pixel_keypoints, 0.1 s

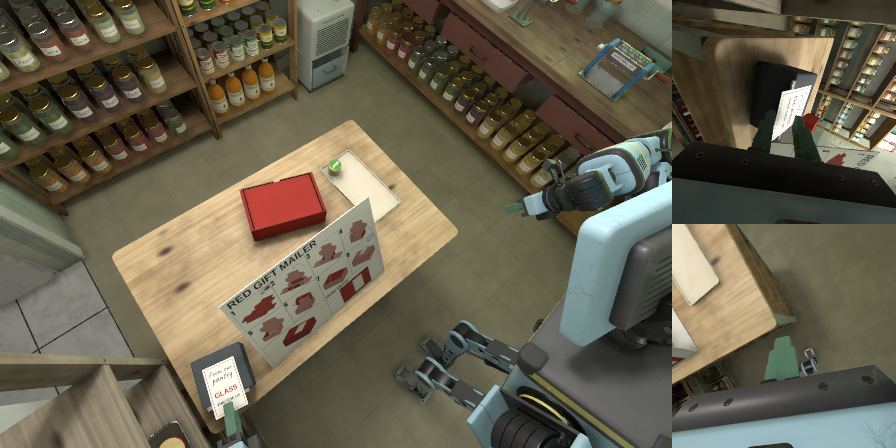R 492 -44 903, -31 14 94, 90 -27 34, 0. L -239 429 732, -41 -53 74, -13 -77 -62, 25. Base. Camera 950, 10 -40 -91

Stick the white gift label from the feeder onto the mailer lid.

R712462500670477500675474500 L405860494393775502397782488 B500500500
